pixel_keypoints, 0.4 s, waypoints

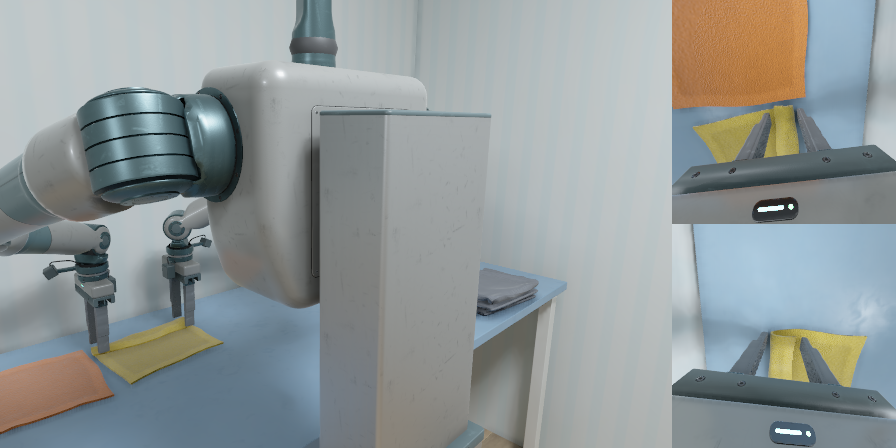R -419 254 1286, -3 97 23, 71 19 -68, 61. L -572 286 1133, -4 97 24, -70 -19 68, 49. Base. Camera 563, 1 -98 -22

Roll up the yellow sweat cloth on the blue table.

R345583502340637502355651502 L260614502259676502269692502 B500500500
